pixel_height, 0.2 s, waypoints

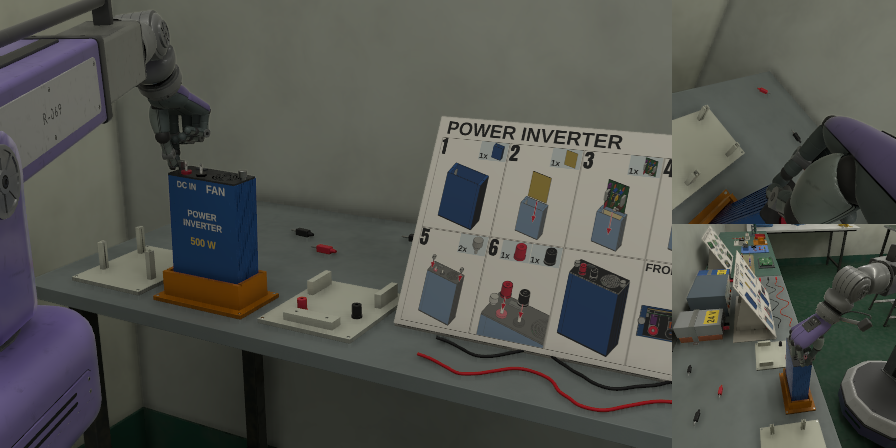R -256 323 1398, 1 100 0, 27 0 96, 0, tips 18 43 120, 18 55 121, 6 34 80, -8 30 74, -17 31 65. Base. Camera 535, -1 29 96, 100 2 0

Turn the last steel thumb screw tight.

R176160212500500500502t494491501i501511501m500500500r500500499l500500500 B500500500
